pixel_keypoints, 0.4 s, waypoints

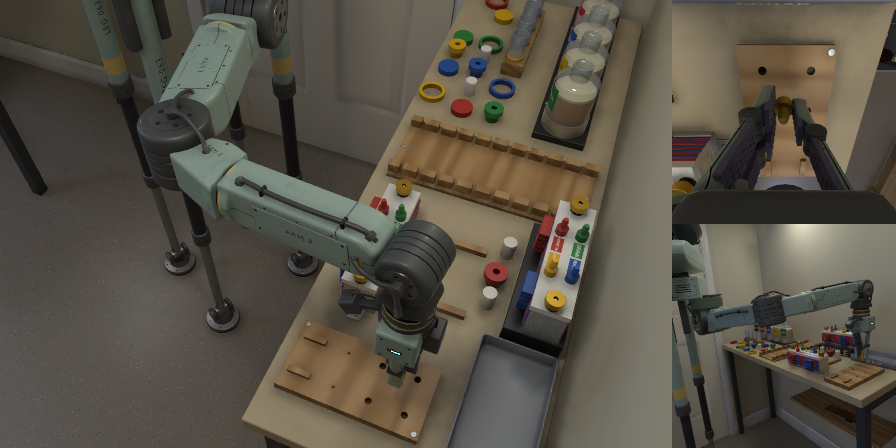R 86 196 877, 1 63 78, -40 71 -58, 16. Base. Camera 889, -1 -62 -78

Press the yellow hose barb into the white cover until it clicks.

R535480535534553526528569537 B500500500
